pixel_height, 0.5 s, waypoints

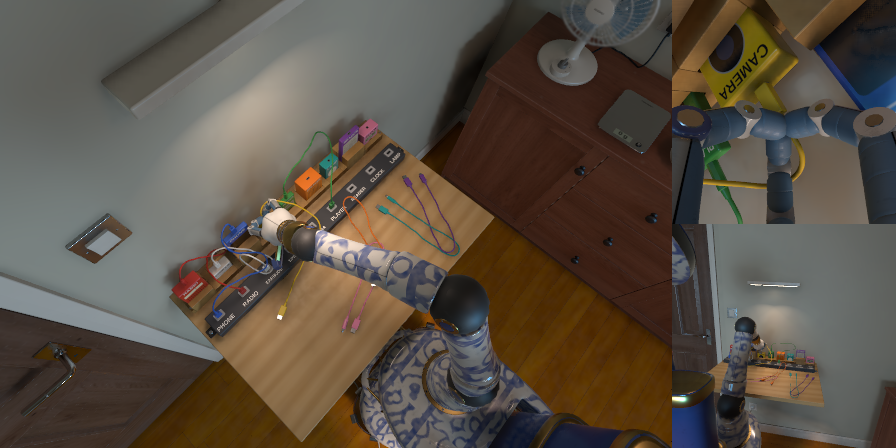R -187 951 415, -53 67 52, -65 -72 25, 0, tips 0 -6 132, 6 4 134, -10 1 135. Base. Camera 1052, 0 92 39, 100 0 0

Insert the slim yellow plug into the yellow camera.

R261217100500500500524t500518484i473484469m530488467 B500500500
